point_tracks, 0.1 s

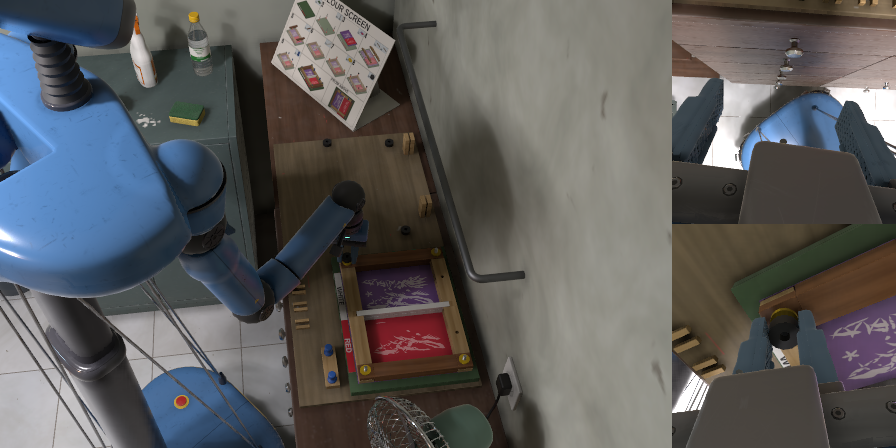R 28 80 1831, 0 63 78, 99 11 -8, 24. L -267 57 1790, 57 52 64, 0 78 -63, 94. Base. Camera 1547, 0 -63 -77
0: (347.0, 224.7, 1.738)
1: (337.5, 254.1, 1.833)
2: (355.1, 256.1, 1.829)
10: (190.9, 220.7, 1.713)
11: (222.8, 265.5, 1.754)
12: (227.4, 228.1, 1.826)
base: (0.000, 0.000, 0.000)

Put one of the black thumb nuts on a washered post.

0: (347.1, 224.9, 1.739)
1: (333.6, 253.9, 1.834)
2: (359.2, 256.8, 1.829)
10: (191.1, 220.6, 1.714)
11: (223.0, 265.4, 1.754)
12: (227.5, 228.0, 1.826)
